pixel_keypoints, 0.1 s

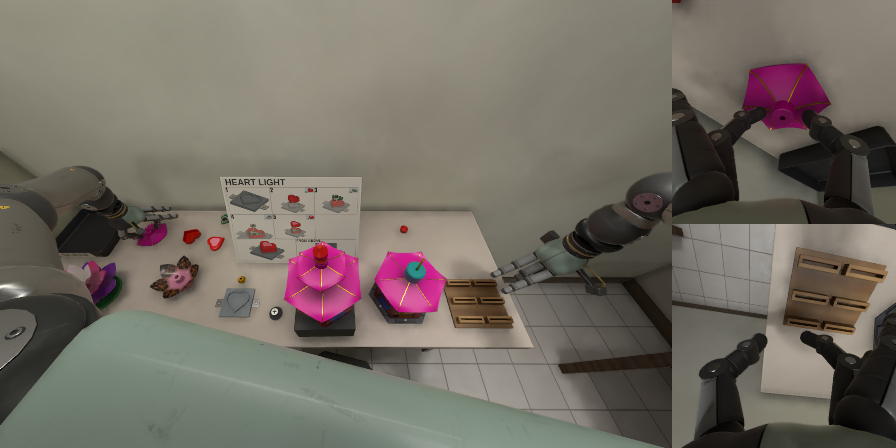R 526 139 607, 0 59 81, -97 19 -14, 38, tips 0 -29 144, 23 103 129, 0 27 146, -23 100 132. L -700 25 832, -12 44 89, -66 63 -40, 41, tips 0 30 145, 23 -103 129, 0 -29 146, -23 -102 130. Base. Head 13 53. Camera 1498, 0 -59 -81

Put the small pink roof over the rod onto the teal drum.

R728543500702571501682579499t500500500i500500500m500501500r500504496 L288486502305515505319503499t500496500i500501500m500504500r500500500 B500500500
